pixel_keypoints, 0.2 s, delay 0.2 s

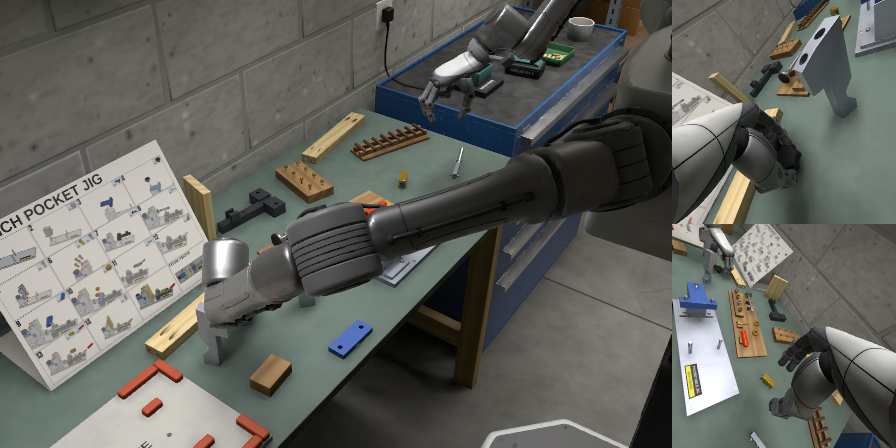R 256 -251 1610, 0 81 59, -100 2 -2, 51, tips 13 17 134, 25 85 136, 7 85 135, -11 44 71. L -176 164 1355, 1 81 59, 12 59 -80, 37, tips 14 -23 134, 25 -76 136, 6 -76 135, -11 -44 70. Base. Camera 1806, 0 -81 -59

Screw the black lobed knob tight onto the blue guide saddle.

R614264500623336500596337500t500499500i500500500m500500500r500500500 L402545494408629498408606490t501484497i499507498m500508497r500500496 B500500500
